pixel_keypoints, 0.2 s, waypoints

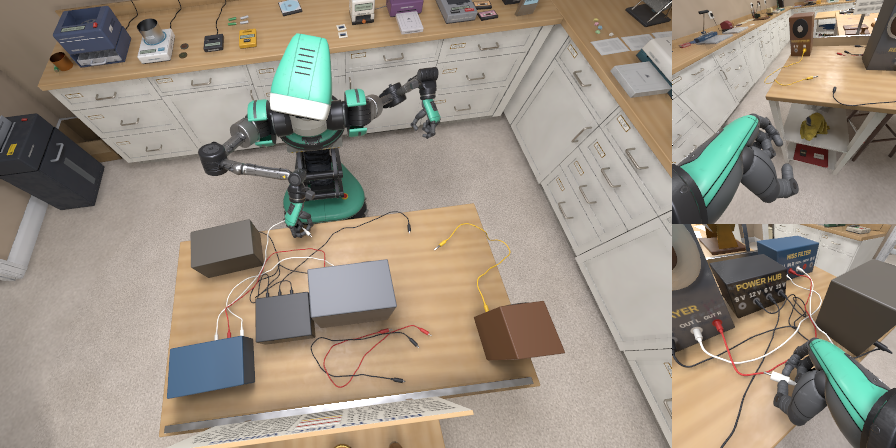R -111 33 1153, 47 62 63, -72 68 -13, 0, tips 18 35 107, 18 57 109, 7 45 63, -10 41 57, -22 41 51. L 344 -371 1244, -34 65 68, -65 -69 33, 17, tips 17 -24 106, 17 -69 108, 6 -43 74, -10 -40 66, -22 -39 60. Base. Camera 1110, -5 -42 -90

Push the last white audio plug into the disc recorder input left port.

R443472511461502509459504510t504525482i506476480m500500500r500501499l500501499 L598326500579362498584368502t500500500i500500499m500500500r500500500l500500500 B500500500
